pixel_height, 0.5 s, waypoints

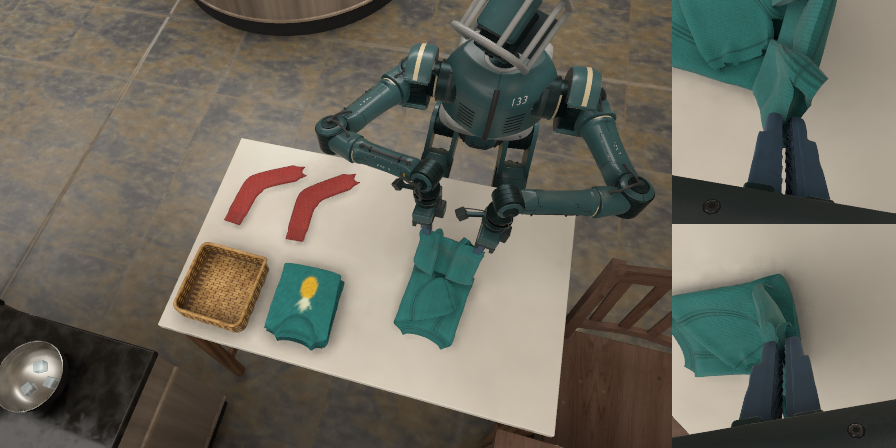R 142 1239 620, 6 98 -19, 37 15 92, 5. L 270 1243 560, -16 98 -10, 37 16 92, 5. Base. Camera 1407, -7 88 46, 100 8 0

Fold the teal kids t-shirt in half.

R417254157501500500499 L469274152499500500499 B499500500
